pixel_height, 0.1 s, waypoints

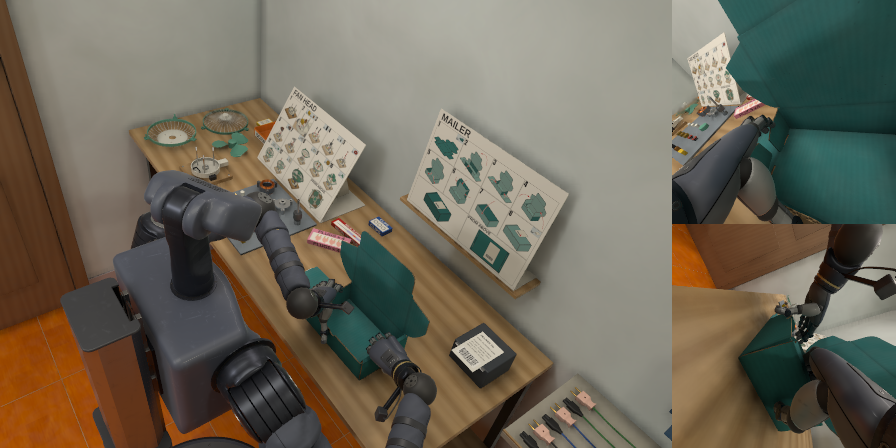R 230 1175 835, 17 79 59, -72 -31 62, 20, tips 10 29 123, 20 64 124, 4 63 123, -12 65 121, -28 65 110. L 100 1160 941, 24 97 4, -22 10 -97, 96, tips 15 36 106, 22 -130 107, 4 -130 108, -13 -131 104, -31 -125 83. Base. Camera 1211, 6 66 75, 100 -9 0

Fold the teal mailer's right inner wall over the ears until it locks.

R381356036501501501486t500504499i500498500m500500500r500501500l500500500 L331317047497501501500t500500500i500507505m500500500r500500500l500500500 B500500500
